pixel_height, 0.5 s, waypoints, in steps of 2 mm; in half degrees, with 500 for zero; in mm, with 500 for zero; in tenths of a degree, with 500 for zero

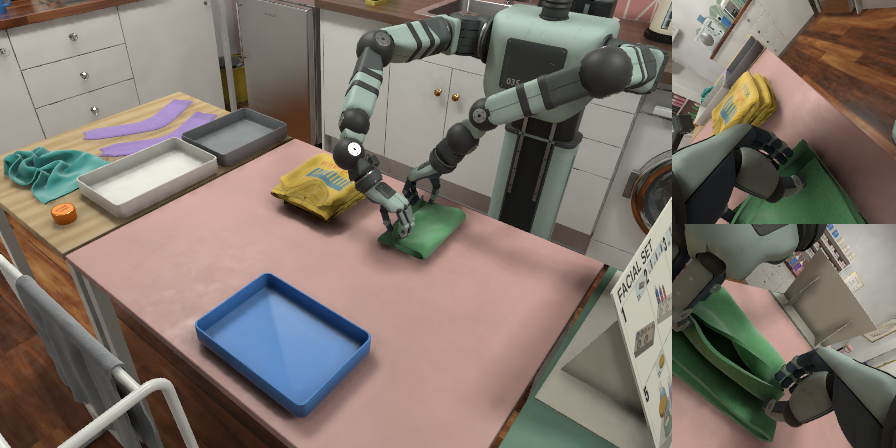R 140 694 926, 15 98 -10, 79 -19 -58, 26, tips 12 20 104, 18 59 105, 3 59 105, -11 59 102. L 215 693 1047, 11 99 -6, 86 -13 -49, 25, tips 12 -20 104, 18 -58 105, 3 -58 105, -11 -59 102. Base. Camera 1534, 0 59 81, 100 0 0

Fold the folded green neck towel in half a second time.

R397228420501500503509t500496500i500505500m500504500r500504500 L422197422500500501510t500506500i500495500m500495500r500495500 B500500500
